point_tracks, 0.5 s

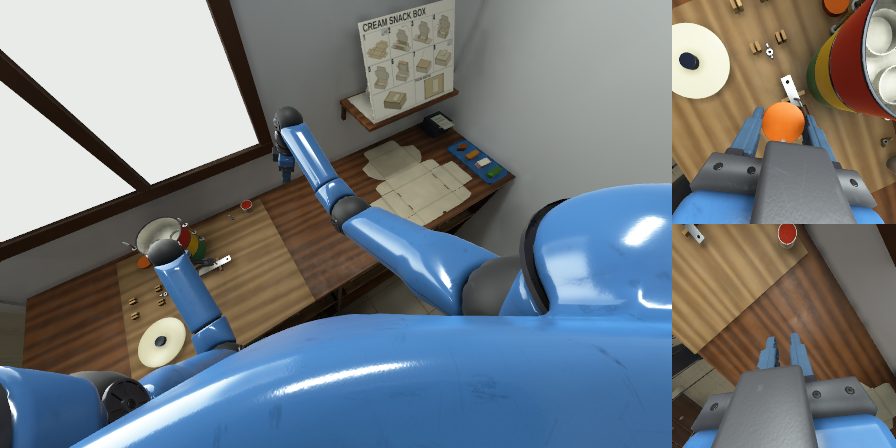R -178 -174 803, -21 48 85, -6 -88 48, 20. L -521 171 765, -37 43 83, 4 -88 47, 56. Base. Camera 893, 0 -49 -87
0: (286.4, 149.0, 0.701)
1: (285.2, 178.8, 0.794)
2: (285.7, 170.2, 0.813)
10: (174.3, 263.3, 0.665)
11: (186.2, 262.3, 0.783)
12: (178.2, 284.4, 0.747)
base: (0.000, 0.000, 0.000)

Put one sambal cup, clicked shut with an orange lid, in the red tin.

0: (286.4, 149.1, 0.702)
1: (285.2, 178.9, 0.794)
2: (285.7, 170.3, 0.813)
10: (134.1, 234.5, 0.604)
11: (147.7, 244.2, 0.710)
12: (146.3, 263.5, 0.681)
